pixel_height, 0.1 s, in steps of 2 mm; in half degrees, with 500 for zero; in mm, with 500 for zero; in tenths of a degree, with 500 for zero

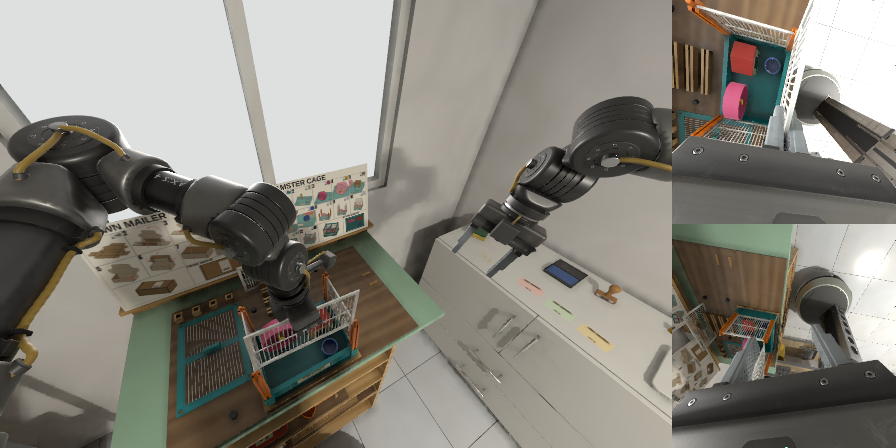R 301 373 342, -31 95 -2, 71 22 -67, 70. L -57 463 248, 16 99 7, 47 -1 -89, 4. Base. Camera 1620, 0 63 78, 100 0 0

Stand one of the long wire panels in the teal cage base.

R474258624 L310320577500500500496 B500500500
